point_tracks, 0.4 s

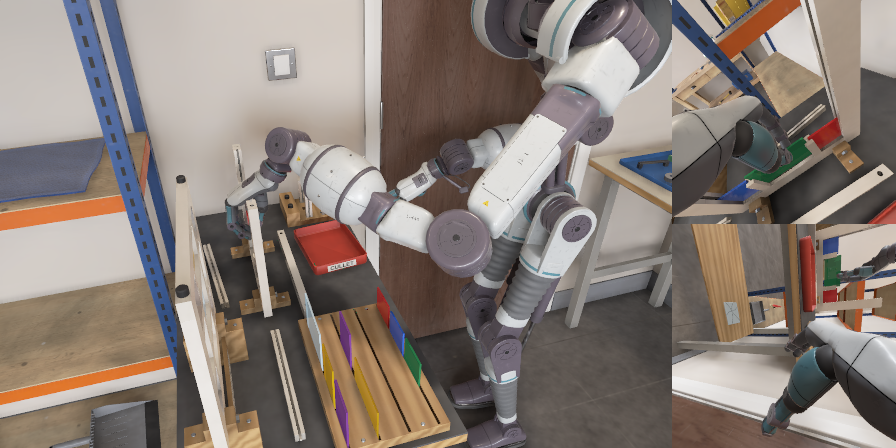R 189 -75 1615, -42 29 86, -78 37 -51, 119, tips 21 -14 152, 30 130 154, 6 130 154. L -212 12 1250, 6 83 56, 98 -14 10, 0, tips 23 -51 153, 30 -70 151, 4 -68 154. Base. Camera 774, -4 -85 -53
0: (413.4, 186.9, 1.512)
1: (407.9, 192.9, 1.650)
2: (377.2, 207.5, 1.579)
3: (0.021, -0.014, 0.152)
4: (0.030, 0.130, 0.154)
5: (0.006, 0.130, 0.154)
10: (243.7, 186.5, 1.183)
11: (255.2, 227.3, 1.251)
12: (247.3, 228.4, 1.249)
13: (0.023, -0.051, 0.153)
14: (0.030, -0.070, 0.151)
15: (0.004, -0.068, 0.154)
base: (0.000, 0.000, 0.000)

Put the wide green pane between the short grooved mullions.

0: (413.4, 186.8, 1.512)
1: (407.9, 192.8, 1.650)
2: (377.2, 207.4, 1.579)
5: (0.006, 0.130, 0.155)
10: (244.1, 189.9, 1.188)
11: (255.6, 230.3, 1.256)
12: (247.5, 231.5, 1.253)
13: (0.025, -0.073, 0.143)
14: (0.030, -0.057, 0.146)
15: (0.006, -0.059, 0.149)
